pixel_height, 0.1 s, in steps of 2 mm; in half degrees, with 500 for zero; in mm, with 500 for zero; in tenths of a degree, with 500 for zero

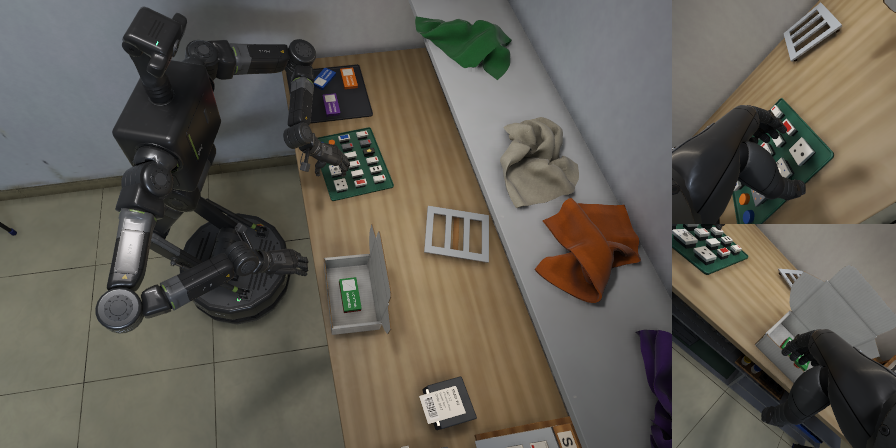R -109 1262 518, 3 100 2, 94 -4 34, 79, tips 15 0 124, 21 94 126, 4 94 125, -13 94 122, -28 95 107. L 26 1300 896, 1 100 2, -100 1 -5, 72, tips 15 -3 125, 21 -90 125, 4 -90 125, -13 -91 122, -27 -91 109. Base. Camera 2234, 3 88 47, 100 -3 0

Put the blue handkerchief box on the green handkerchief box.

R285267486500500500500t500500500i500500500r500500500l500500500 L328156467501508500501t500501500i500499500m500500500r500499500l500498499 B500500500
